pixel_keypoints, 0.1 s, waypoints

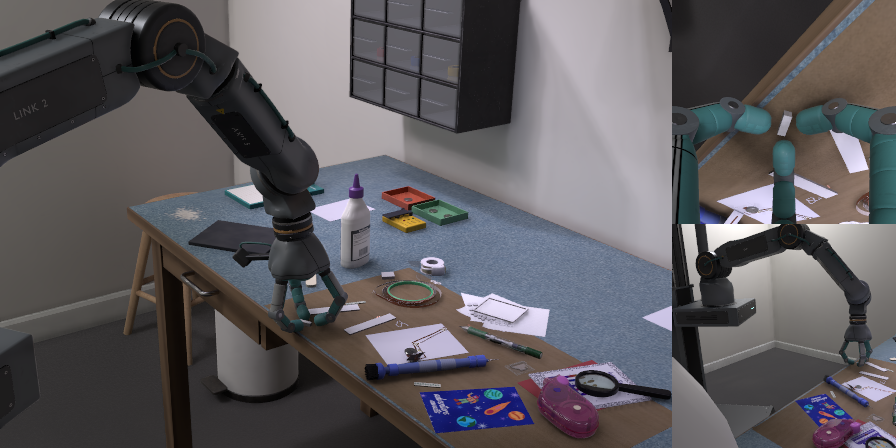R -43 154 1380, 13 94 33, 69 -32 65, 22, tips 0 -20 133, 16 10 133, -16 9 132. Camera 651, 1 -93 -37

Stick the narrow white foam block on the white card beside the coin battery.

R462540500464655501482641499t500502500i498499500m502499500
